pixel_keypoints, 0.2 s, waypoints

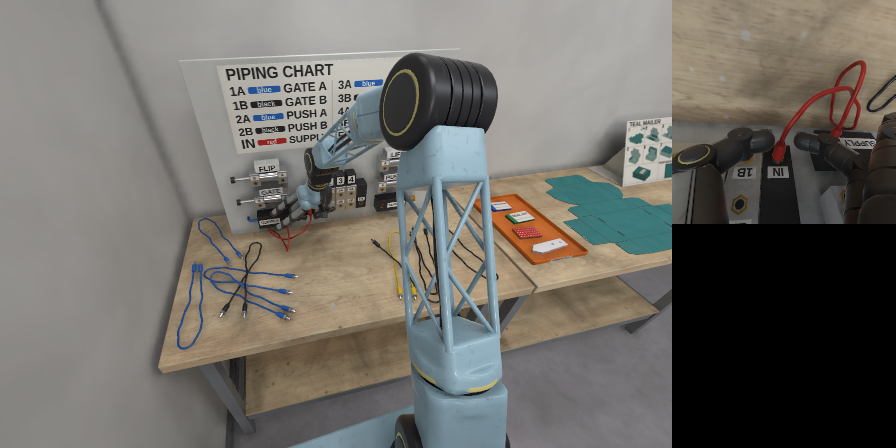R -94 -23 1034, -19 56 80, -94 13 -32, 21, tips 0 -23 158, 30 121 161, 0 21 161, -30 125 157. Base. Head -16 40. Camera 750, 0 -77 -64

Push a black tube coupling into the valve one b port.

R479458473481489477467492474t500497500i500503497m500502500r500500500 B500500500
